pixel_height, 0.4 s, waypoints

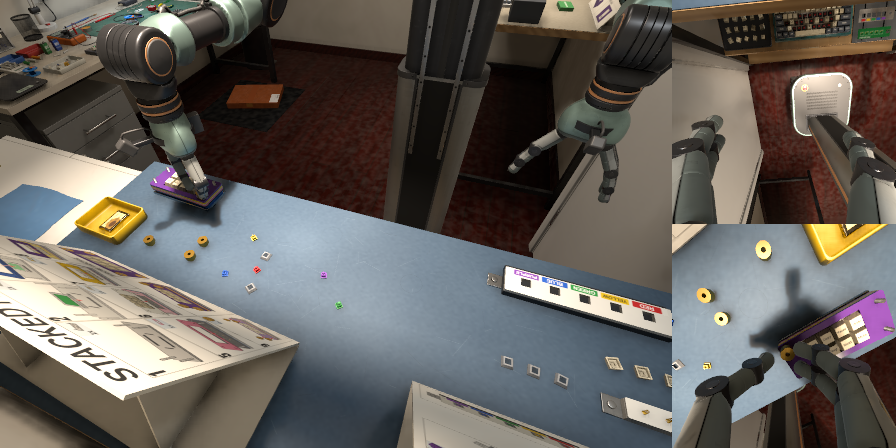R -271 409 469, 0 100 0, -62 0 79, 20, tips 0 -19 146, 12 18 146, -12 18 146. L 389 409 465, 0 100 1, -87 -1 49, 126, tips 0 75 145, 12 -74 147, -12 -74 147. Base. Camera 471, -2 75 67, 100 3 0

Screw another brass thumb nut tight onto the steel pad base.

R193185074500429500501t500500500i500500500m500500500 L558177062 B500500500
